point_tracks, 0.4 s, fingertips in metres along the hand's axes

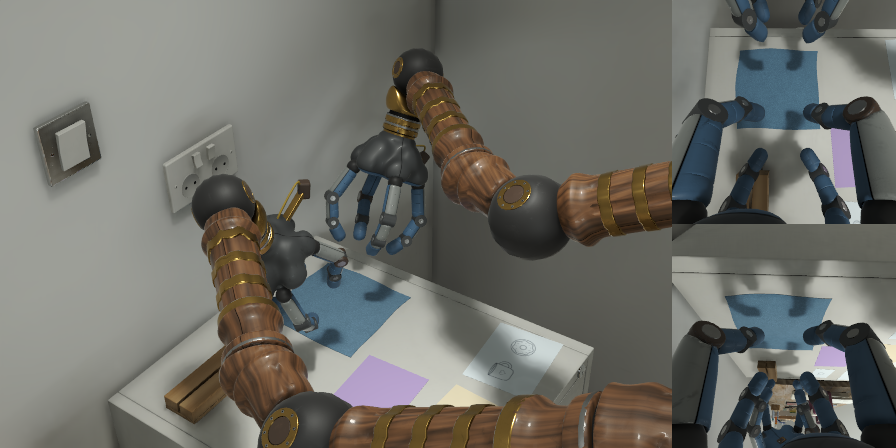R 52 23 1554, -29 94 18, 20 24 -95, 74, tips 0 -47 179, 47 0 179, 0 46 179, -46 0 179. L -50 104 1445, 34 46 82, 91 -37 -18, 74, tips 0 47 179, 46 0 179, 0 -47 179, -47 0 179. Camera 1775, -5 -82 -57
0: (387.2, 168.1, 1.533)
1: (359.8, 229.6, 1.598)
2: (372.7, 243.7, 1.509)
3 thumb: (0.000, -0.047, 0.179)
4 index: (0.047, 0.000, 0.179)
5 middle: (0.000, 0.046, 0.179)
6 ring: (-0.046, 0.000, 0.179)
10: (272.0, 257.1, 1.347)
11: (330.4, 279.2, 1.437)
12: (275.8, 300.9, 1.453)
13 thumb: (0.000, 0.047, 0.179)
14 index: (0.046, 0.000, 0.179)
15 middle: (0.000, -0.047, 0.179)
16 ring: (-0.047, 0.000, 0.179)

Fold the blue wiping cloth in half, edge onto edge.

0: (387.9, 185.6, 1.552)
1: (360.7, 245.7, 1.617)
2: (373.5, 260.6, 1.528)
4 index: (0.046, 0.000, 0.179)
6 ring: (-0.047, 0.000, 0.179)
10: (273.9, 275.2, 1.365)
11: (331.5, 295.8, 1.455)
12: (277.3, 317.1, 1.472)
14 index: (0.047, 0.000, 0.179)
15 middle: (0.000, -0.046, 0.179)
16 ring: (-0.046, 0.000, 0.179)
